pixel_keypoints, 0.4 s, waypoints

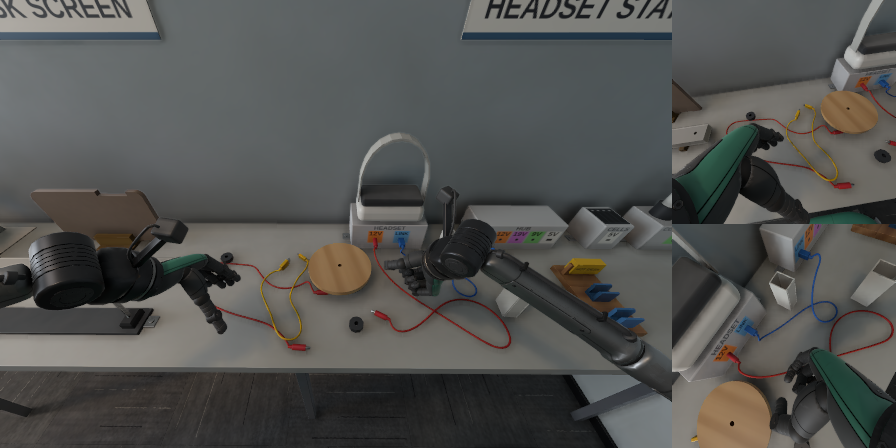R 125 101 548, -68 25 69, 73 32 61, 12, tips 17 27 106, 17 67 108, 6 43 75, -10 40 66, -22 39 59. L -194 134 448, 48 73 48, 18 46 -87, 96, tips 15 12 123, 21 -106 124, 4 -106 125, -13 -107 122, -28 -104 102. Base. Head 0 35. Camera 522, 0 -75 -66

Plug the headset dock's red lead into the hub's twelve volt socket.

R610568452554595455564589469t500499501i500500500m500500500r500500500l500500500 L338544500 B500500500
